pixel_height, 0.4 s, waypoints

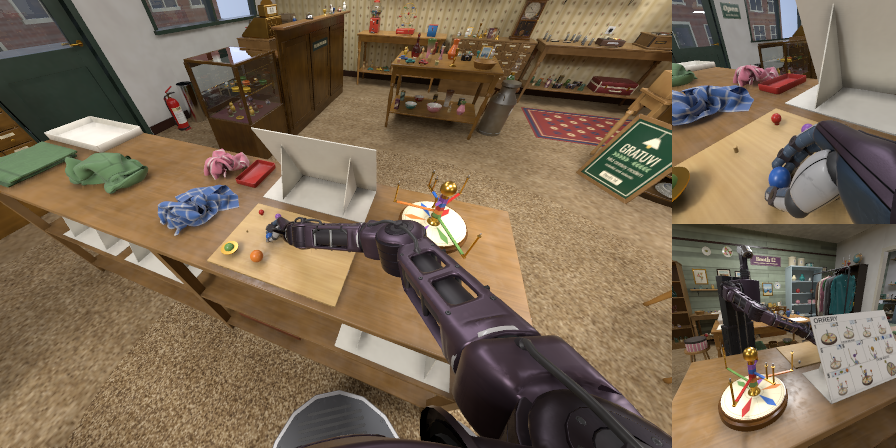R -216 560 468, -70 71 -1, -2 0 100, 17, tips 12 24 104, 20 53 105, 5 55 105, -8 34 51, -18 34 46. Base. Head -10 47. Camera 588, 0 73 68, 100 0 0

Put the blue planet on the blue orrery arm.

R269231048500501500485t500507498i499496499m500497499r500500498l500500498 B500500500
